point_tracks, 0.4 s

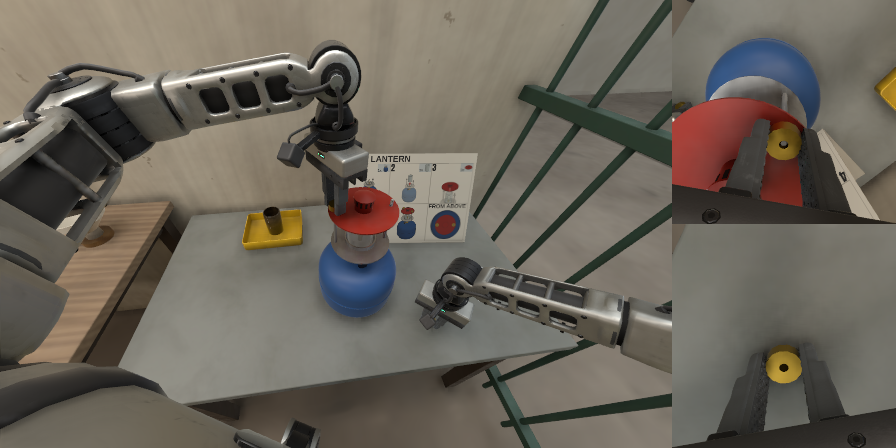R 249 252 588, 0 71 71, -82 -40 41, 25. L -2 -39 425, 1 71 70, -57 -57 58, 24. Base. Head 17 45. Camera 610, 0 -71 -71
0: (445.8, 297.3, 0.503)
1: (438.5, 323.8, 0.579)
2: (421.6, 313.9, 0.597)
10: (333.2, 141.5, 0.340)
11: (327.6, 196.8, 0.438)
12: (340.7, 208.8, 0.412)
base: (0.000, 0.000, 0.000)
head: (0.293, 0.784)

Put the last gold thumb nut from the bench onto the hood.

0: (445.7, 297.2, 0.503)
1: (436.5, 322.6, 0.581)
2: (423.3, 315.0, 0.595)
10: (333.3, 141.5, 0.340)
11: (325.7, 195.2, 0.441)
12: (342.0, 210.7, 0.409)
head: (0.291, 0.783)
